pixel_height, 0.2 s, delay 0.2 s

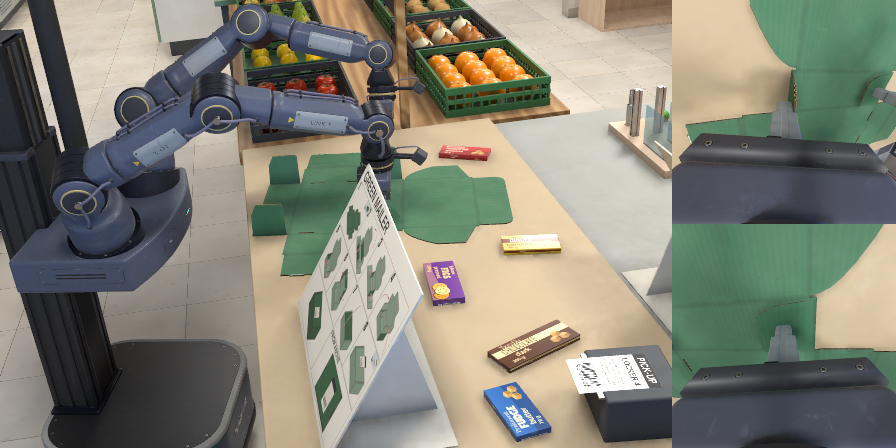R 26 838 1604, 1 99 13, -9 13 -99, 0. L 47 798 1842, -3 95 -32, -8 -32 -94, 0. Base. Camera 859, -4 47 88, 100 9 0

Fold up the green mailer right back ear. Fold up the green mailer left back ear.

R381216013501499500501 L384170040513500498500 B500500500
